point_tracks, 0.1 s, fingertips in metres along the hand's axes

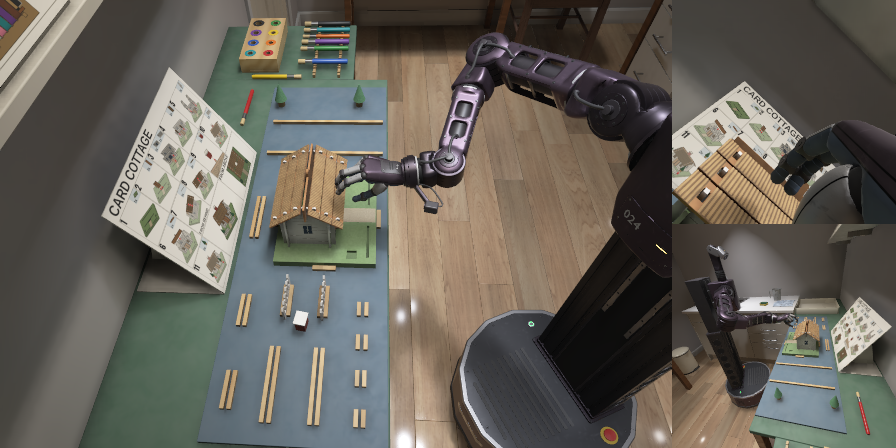R 26 -63 962, -70 43 58, -72 -40 -57, 34, tips 12 16 104, 20 63 105, 5 63 105, -8 34 54, -18 33 48. Base. Camera 877, -5 -60 -80
0: (393.1, 162.4, 0.892)
1: (357.1, 197.8, 0.977)
2: (338.3, 186.2, 0.946)
3 thumb: (0.012, 0.016, 0.104)
4 index: (0.020, 0.063, 0.105)
5 middle: (0.005, 0.063, 0.105)
6 ring: (-0.008, 0.034, 0.054)
7 little: (-0.018, 0.033, 0.048)
base: (0.000, 0.000, 0.000)

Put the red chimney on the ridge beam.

0: (388.3, 167.3, 0.872)
1: (355.4, 204.5, 0.960)
2: (335.1, 196.9, 0.926)
3 thumb: (0.012, 0.015, 0.105)
6 ring: (-0.008, 0.034, 0.056)
7 little: (-0.017, 0.033, 0.050)
